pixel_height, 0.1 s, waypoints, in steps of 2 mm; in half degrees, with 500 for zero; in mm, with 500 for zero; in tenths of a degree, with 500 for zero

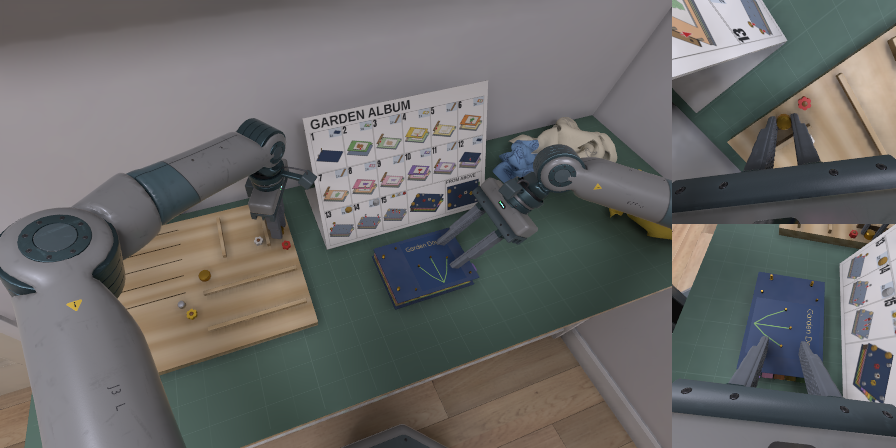R 257 669 397, -55 82 -18, -32 0 95, 50. L -125 688 469, 0 100 0, -15 0 -99, 23. Base. Camera 1522, 1 82 57, 100 -1 0

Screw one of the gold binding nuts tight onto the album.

R449251426501500499501 L278224429501500500477 B500500500
